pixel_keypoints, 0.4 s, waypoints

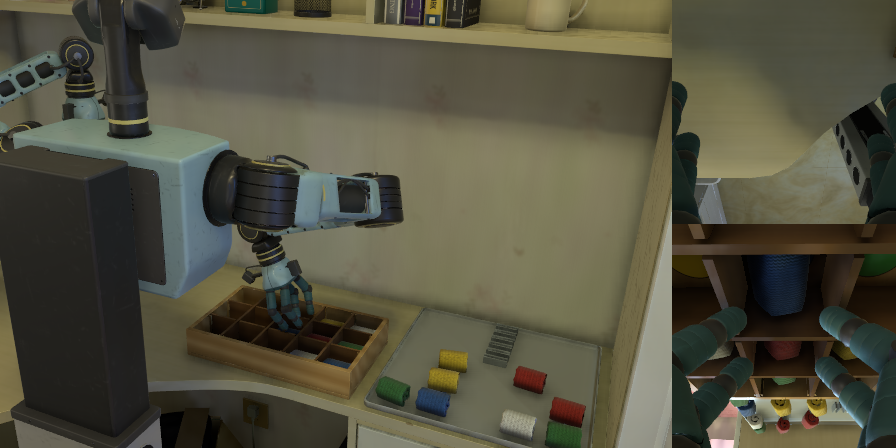R -85 201 1449, 36 91 18, 39 -33 86, 43, tips 19 -30 131, 19 29 131, -19 29 131, -19 -29 131. L -541 -146 1457, -3 93 37, 92 17 -36, 112, tips 19 66 131, 19 -66 131, -19 -66 131, -19 66 131. Base. Camera 808, 3 -93 -37

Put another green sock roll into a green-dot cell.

R498578442515668440526645446t500499500i500503500m500502500r500498500 L247317500 B500500500
